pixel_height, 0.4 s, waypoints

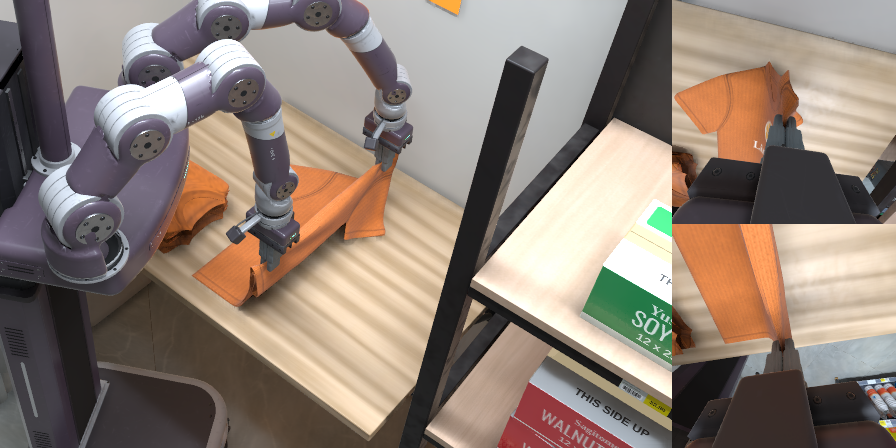R -2 1373 1178, 0 100 -1, 79 0 -61, 6. L 230 1374 1479, 4 100 5, 79 0 -61, 6. Base. Camera 1519, 7 73 68, 100 -9 0

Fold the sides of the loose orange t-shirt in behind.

R258245167500500500502 L373147168500500501502 B500500500
